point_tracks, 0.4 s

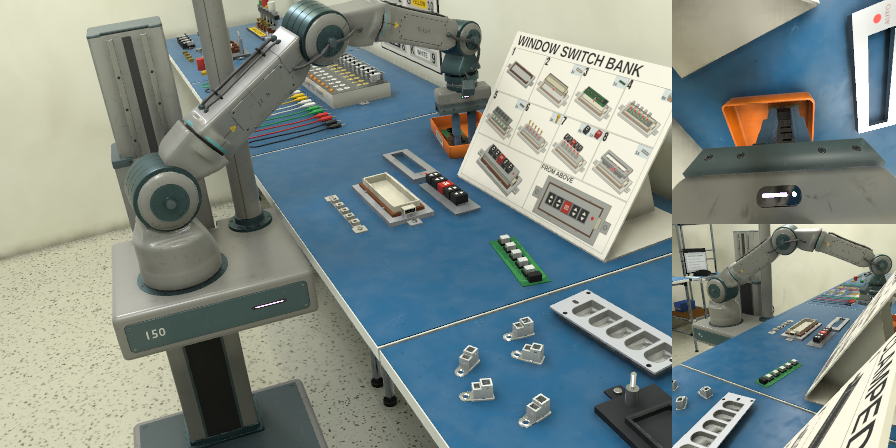R 278 -179 1561, 13 89 45, -99 15 -2, 19. Base. Camera 601, -12 -89 -45
0: (461.1, 86.3, 1.508)
1: (472.7, 138.8, 1.561)
2: (455.0, 141.6, 1.561)
base: (0.000, 0.000, 0.000)

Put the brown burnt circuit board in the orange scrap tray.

0: (461.3, 88.8, 1.510)
1: (470.9, 141.5, 1.564)
2: (457.4, 143.6, 1.563)
